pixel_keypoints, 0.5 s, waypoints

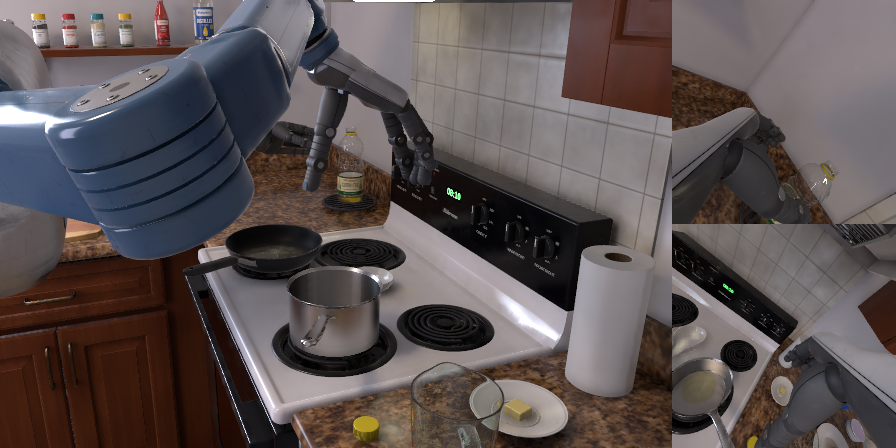R 41 -74 939, 0 94 33, 93 -12 34, 136, tips 21 -16 175, 30 148 177, 6 149 178, -18 150 173, -40 147 146. L -67 -266 1977, 97 25 0, -8 33 -94, 120, tips 21 4 177, 30 -137 178, 6 -137 178, -18 -138 173, -39 -133 152. Camera 615, 0 -94 -33

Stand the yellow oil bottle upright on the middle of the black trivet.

R527306500t500500500 L442360499476381497480367501t500501500i500500500m500500500r500500500l499495498
